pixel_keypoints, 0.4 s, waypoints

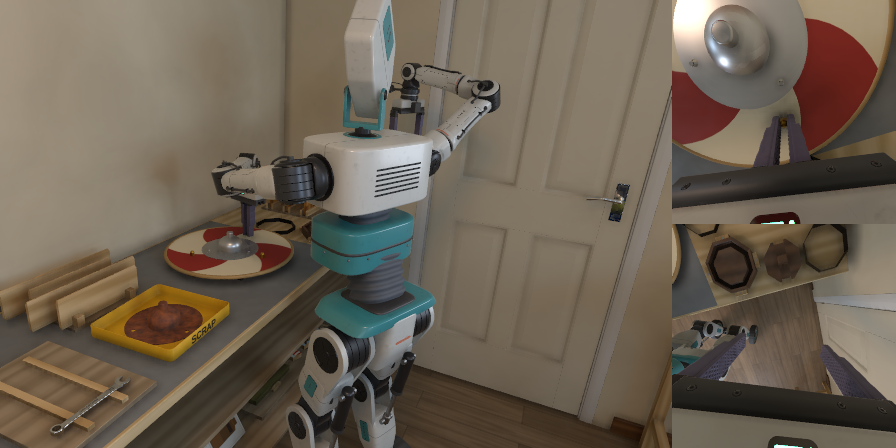R 253 -293 1771, -5 94 35, 74 -19 64, 128. L -318 29 1730, -5 94 35, -80 -25 55, 12. Base. Camera 684, 5 -94 -35

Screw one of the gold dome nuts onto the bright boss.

L406459485405505485408507486 B500500500
